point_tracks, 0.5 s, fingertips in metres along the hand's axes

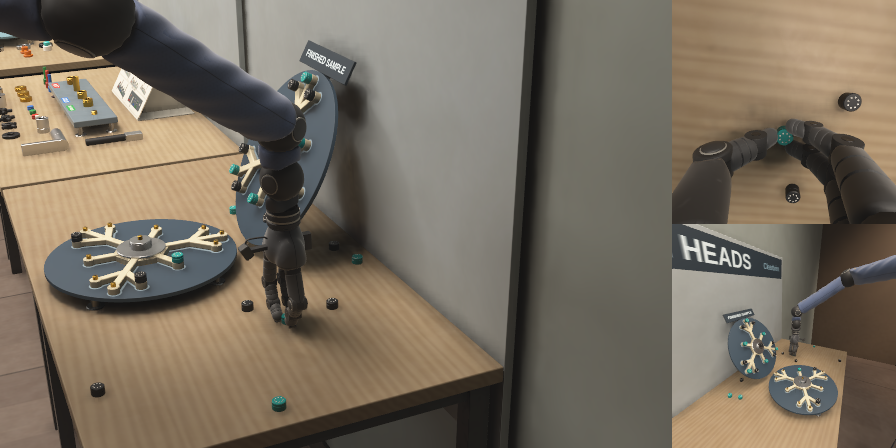R -89 162 1688, 1 91 41, -40 -37 84, 8, tips 0 -19 175, 15 11 177, -15 13 177. Base. Camera 822, -2 -92 -39
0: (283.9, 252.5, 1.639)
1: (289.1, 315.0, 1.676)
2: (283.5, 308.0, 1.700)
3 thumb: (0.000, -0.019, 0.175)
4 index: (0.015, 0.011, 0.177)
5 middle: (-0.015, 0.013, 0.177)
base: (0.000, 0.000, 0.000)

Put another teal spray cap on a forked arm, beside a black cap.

0: (263.8, 227.0, 1.627)
1: (268.5, 289.2, 1.669)
2: (263.5, 284.5, 1.685)
3 thumb: (0.000, 0.008, 0.162)
4 index: (0.015, -0.009, 0.167)
5 middle: (-0.015, -0.009, 0.167)
